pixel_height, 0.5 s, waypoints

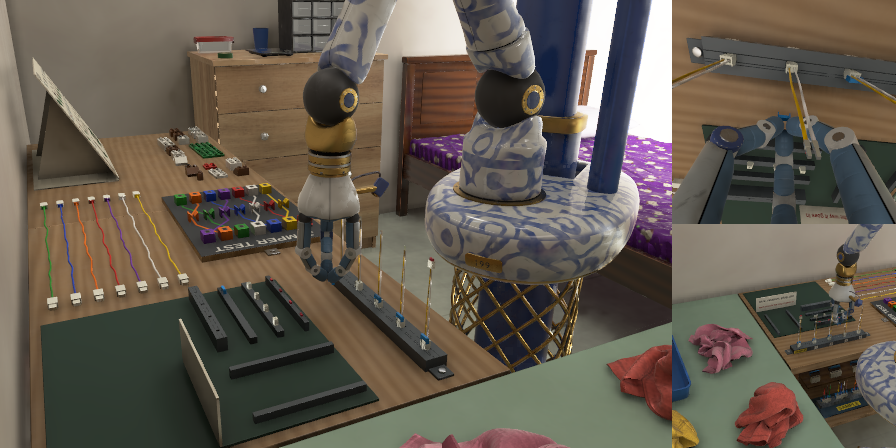R -10 376 796, -2 100 -2, 5 -1 -100, 2, tips 0 -9 147, 8 6 147, -7 4 146. Camera 430, 0 36 93, 100 -1 0

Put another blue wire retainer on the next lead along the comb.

R352267050500500499498t500503499i497496498m501499500
